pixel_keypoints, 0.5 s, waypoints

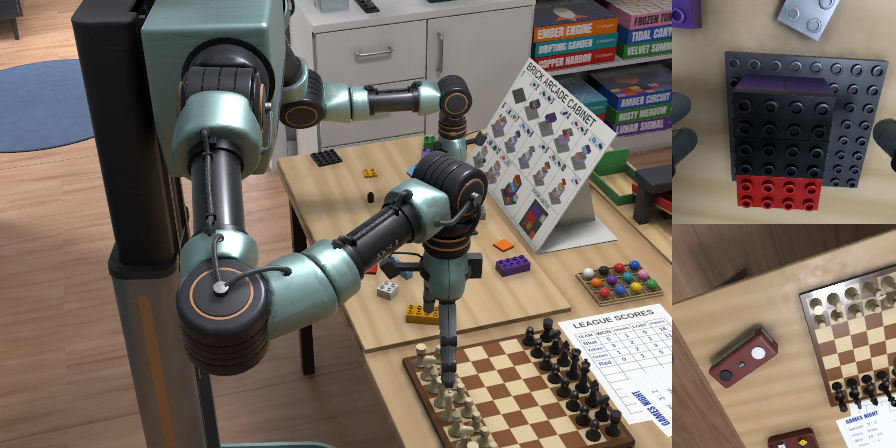R 142 152 1203, 3 84 54, 0 -54 84, 126, tips 0 -75 146, 12 74 147, -12 74 147. L 252 -70 1989, 4 83 56, 34 51 -79, 106, tips 0 62 146, 12 -61 147, -12 -60 147. Base. Camera 1107, -3 -84 -54

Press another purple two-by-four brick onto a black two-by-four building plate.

R608559500610723500599618500 L634386465631479470633442462t500487500i500515500m500515500 B500500500
